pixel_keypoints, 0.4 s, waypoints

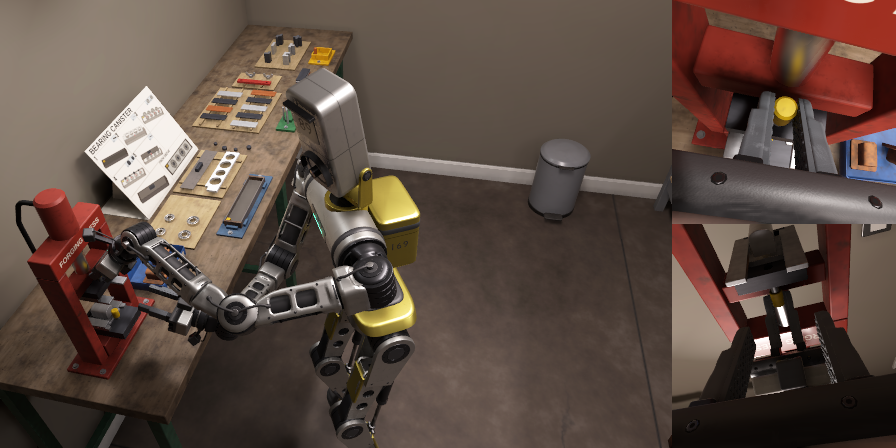R -462 184 1424, -95 -32 -3, -20 67 -72, 50. L -585 116 1414, -69 41 60, 23 -66 71, 17. Base. Camera 1288, -3 -74 -67

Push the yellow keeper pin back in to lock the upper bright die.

L286546504265568500262577508 B500500500
